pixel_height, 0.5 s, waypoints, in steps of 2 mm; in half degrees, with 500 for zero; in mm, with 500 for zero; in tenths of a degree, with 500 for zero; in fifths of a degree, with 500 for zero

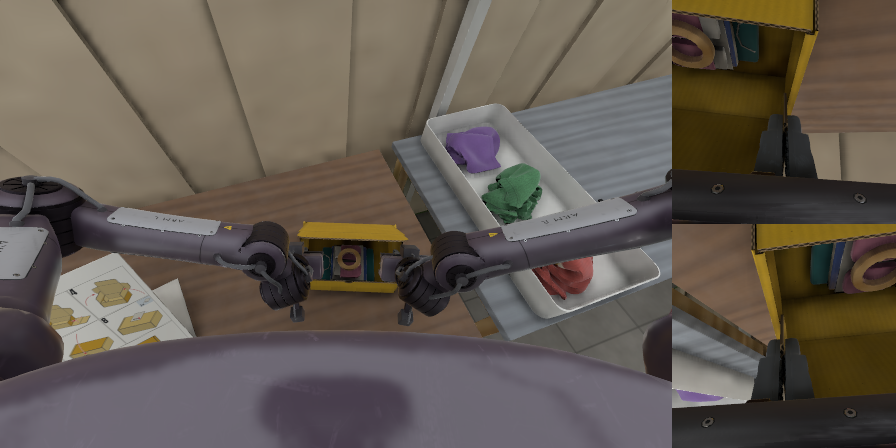R 149 612 267, 2 77 64, -100 -2 6, 2. L -81 614 274, 2 77 63, -100 2 0, 2. Base. Head 0 60. Camera 1539, 0 87 50, 100 0 0

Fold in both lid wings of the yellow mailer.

R397254462499500500498 L301251463500499500540 B500500500
